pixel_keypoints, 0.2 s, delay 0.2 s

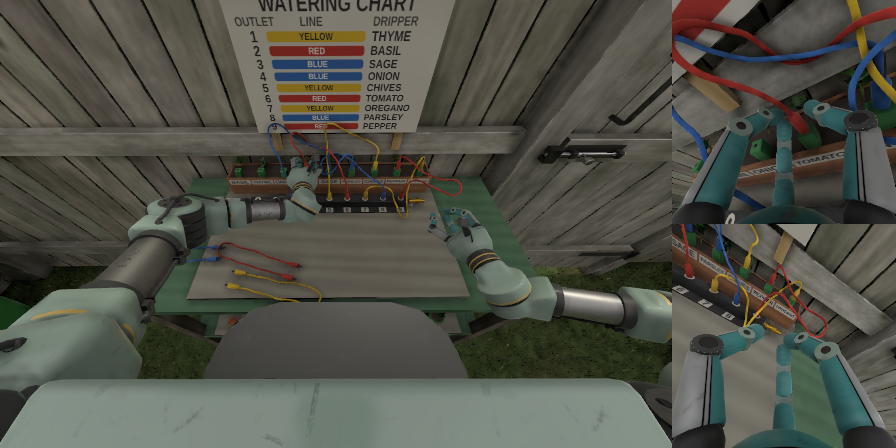R 299 -22 604, -10 -64 76, 99 -8 6, 17, tips 0 -34 147, 8 3 147, -7 3 146. L -120 -206 772, -14 -69 71, 99 -9 11, 18, tips 0 34 147, 8 -4 147, -6 -3 146. Base. Head 0 53. Camera 631, 0 -60 -80

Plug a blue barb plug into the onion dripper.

R634534499603487500615486499t500500500i499500500m501500499 L465464397468428408459429409t500500500i499500500m500500499 B500500500 E500500
